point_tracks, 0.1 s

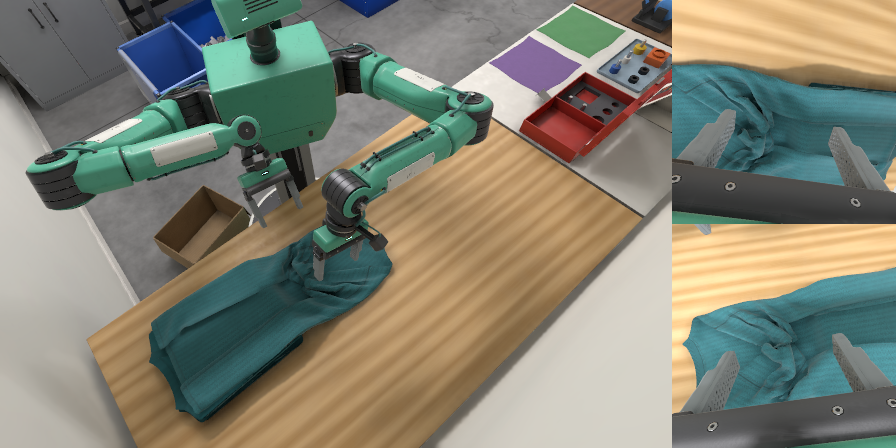R -134 -26 967, 37 88 31, -82 46 -33, 90. L 3 89 886, -8 71 70, -79 39 -48, 90. Base. Camera 1900, -7 -51 -86
0: (258.9, 166.6, 0.930)
1: (299.3, 202.1, 0.985)
2: (259.9, 222.5, 0.949)
10: (340.9, 225.3, 0.802)
11: (316.2, 274.4, 0.860)
12: (355.0, 252.7, 0.913)
base: (0.000, 0.000, 0.000)

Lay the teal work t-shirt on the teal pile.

0: (258.5, 168.6, 0.932)
1: (298.2, 203.2, 0.991)
2: (261.6, 223.9, 0.952)
10: (340.8, 225.4, 0.802)
11: (316.1, 274.5, 0.860)
12: (355.0, 252.7, 0.913)
